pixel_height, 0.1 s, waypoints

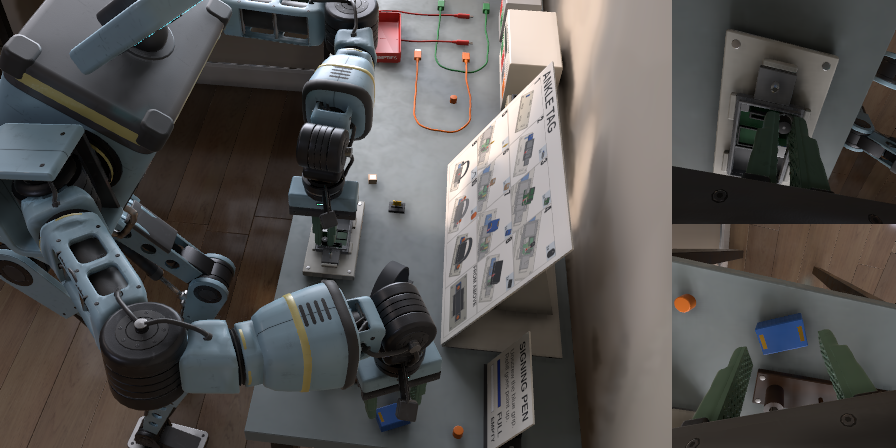R 78 997 552, 0 100 0, -95 0 -30, 58. L -24 1016 885, 0 100 -1, -99 0 13, 11. Base. Camera 1054, 0 74 67, 100 0 0

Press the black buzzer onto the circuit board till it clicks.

R393402057 L324240027501498500489 B500500500
